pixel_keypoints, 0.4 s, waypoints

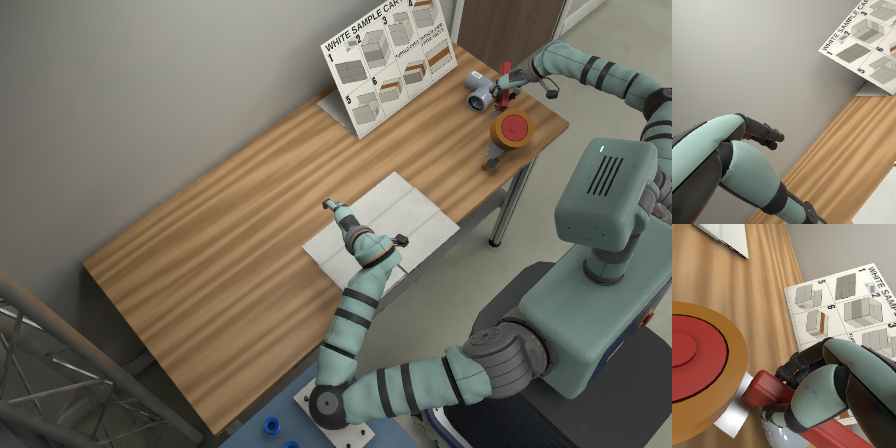R 467 -351 1690, 3 36 93, -100 -7 6, 16, tips 11 23 105, 20 51 105, 4 52 105. L 10 -1 1349, -19 14 97, 50 87 -3, 81, tips 13 10 103, 18 -89 104, 3 -89 105. Base. Camera 1419, -4 -49 -87

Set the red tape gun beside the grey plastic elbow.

R686276523679322516672320516t504529488i498484493m500492496 L515485500 B500500500
